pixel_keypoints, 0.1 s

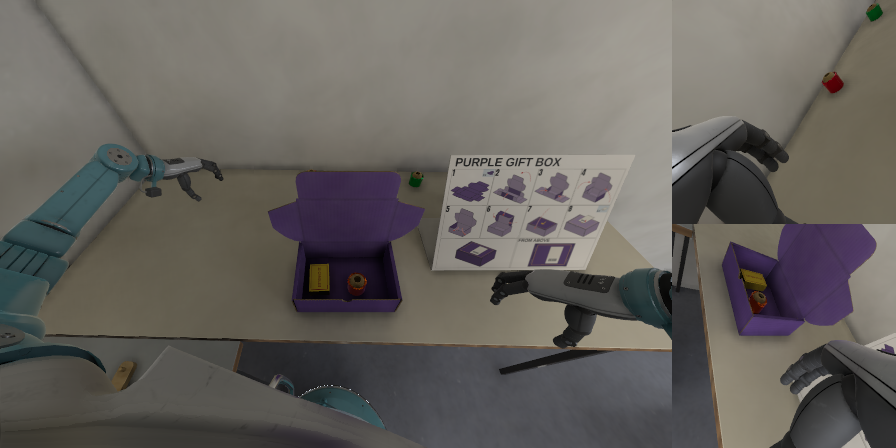R 325 158 379, 8 72 69, -61 -51 61, 80, tips 15 0 125, 21 94 125, 4 94 126. L -395 -115 692, 13 47 87, -53 78 -33, 74, tips 15 -2 124, 21 -91 126, 4 -92 126. Base. Head 17 50. Camera 1334, 0 -64 -77

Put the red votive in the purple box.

R735579502727676497658605505t501499500i500499500m500500500 L344401500362458502382428498t500499500i500500500m500500500 B517501435
